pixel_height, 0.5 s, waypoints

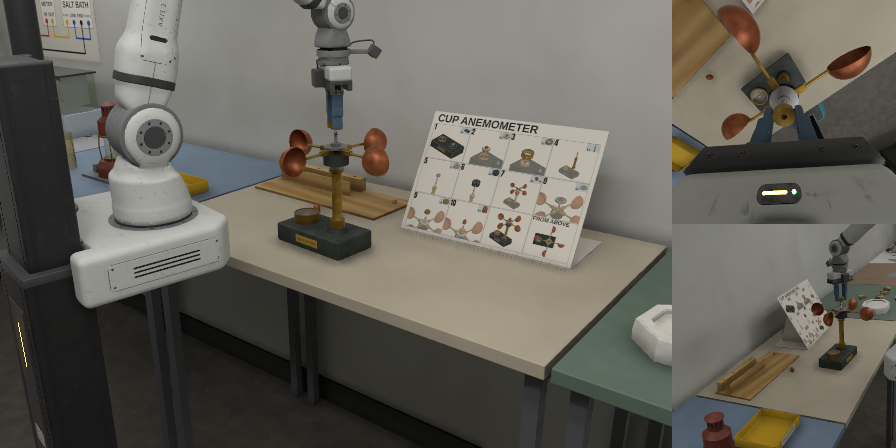R -8 303 1462, 0 100 0, 28 0 -96, 30. Base. Camera 594, -1 34 94, 100 2 0

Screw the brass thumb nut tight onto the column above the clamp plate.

R335126281500500500470 B500500500
